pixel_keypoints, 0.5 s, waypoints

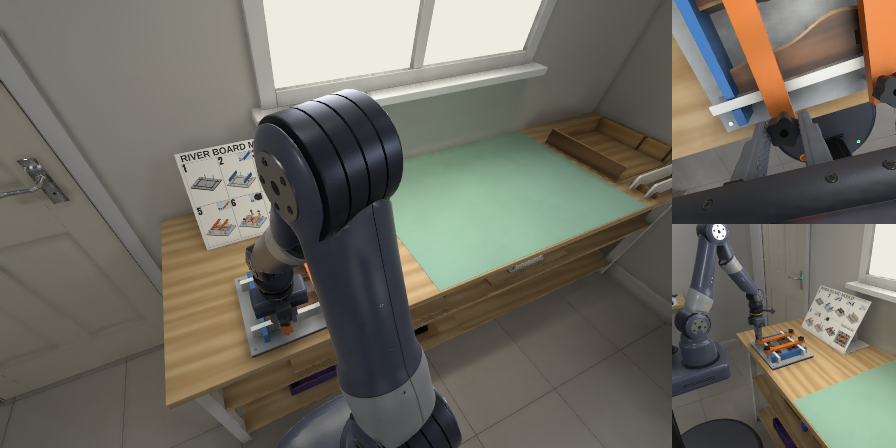R -118 218 703, 0 71 70, 93 -26 26, 31. Base. Camera 1524, 0 -71 -71

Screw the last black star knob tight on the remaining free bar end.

R442601514444644520453642505 B500500500
